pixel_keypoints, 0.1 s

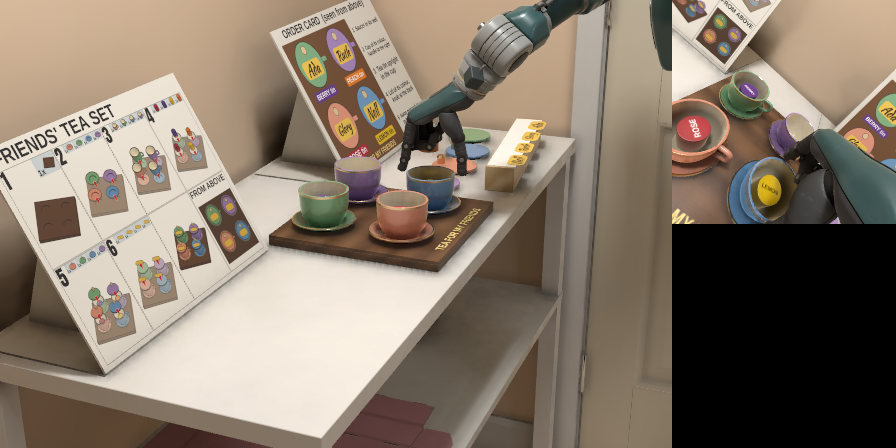R 151 -94 1773, 2 93 37, -94 -11 32, 58, tips 15 -4 124, 15 94 127, 6 43 74, -10 40 66, -22 39 60. Base. Camera 1433, -2 -93 -36

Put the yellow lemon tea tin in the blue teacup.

R594300499618412499569405500t500500500i500505498m500500500l500500500
